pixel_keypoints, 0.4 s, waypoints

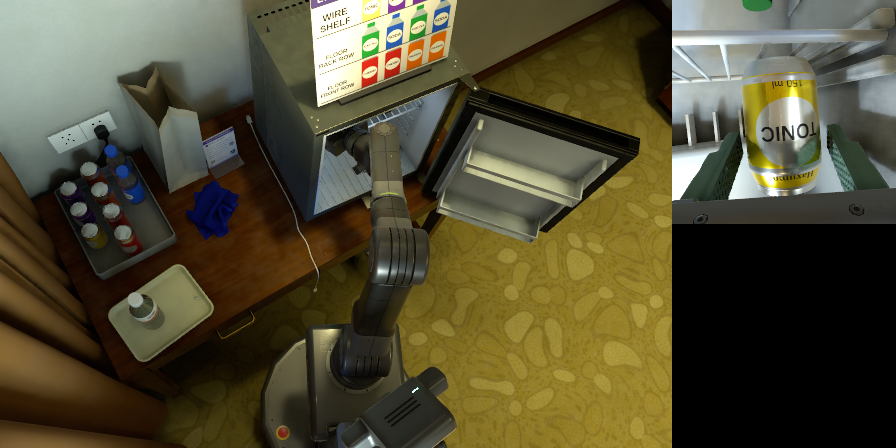R -41 -274 1435, -67 -56 48, -74 60 -32, 66. Base. Camera 2343, 9 -38 -92

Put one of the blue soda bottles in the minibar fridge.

R521380496
